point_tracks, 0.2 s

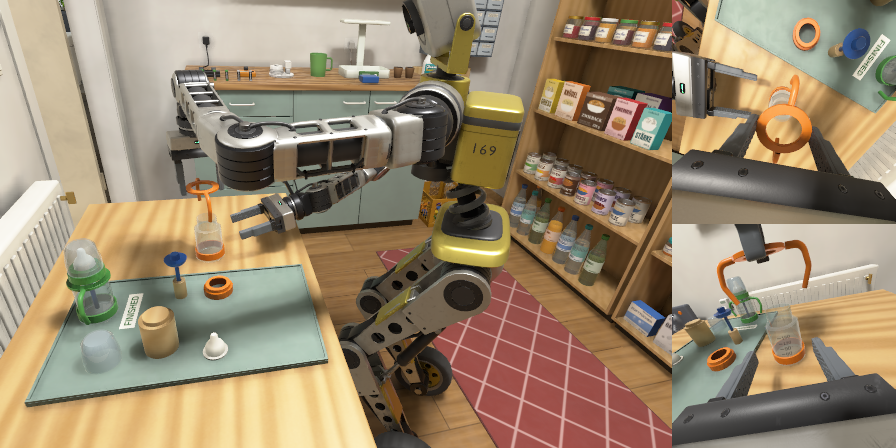R -230 4 978, -89 33 -32, -44 -46 77, 75. L -291 -82 885, -6 87 48, -88 19 -43, 69. Base. Camera 1279, 6 -87 -49
0: (285.8, 208.8, 1.016)
1: (244.8, 234.0, 0.941)
2: (234.4, 215.7, 1.014)
10: (195.0, 131.1, 0.827)
11: (179.7, 188.3, 0.866)
12: (221.6, 182.4, 0.904)
base: (0.000, 0.000, 0.000)

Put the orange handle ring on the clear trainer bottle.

10: (196.0, 132.5, 0.833)
11: (184.3, 188.7, 0.876)
12: (219.1, 183.7, 0.908)
